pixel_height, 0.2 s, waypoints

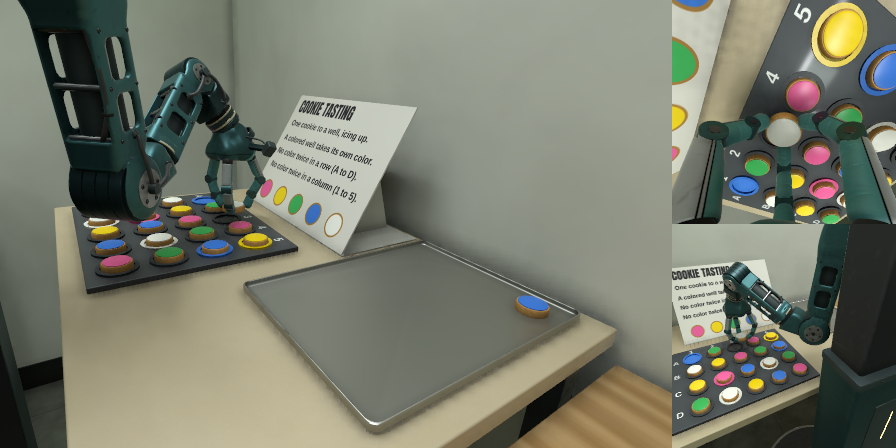R -197 240 779, 1 100 -1, -84 0 -55, 40, tips 0 -28 152, 24 14 152, -25 14 152. Base. Camera 296, 2 33 94, 100 -5 0

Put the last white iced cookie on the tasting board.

R226205044501495501486t500508498i490495497m510495497 B500500500
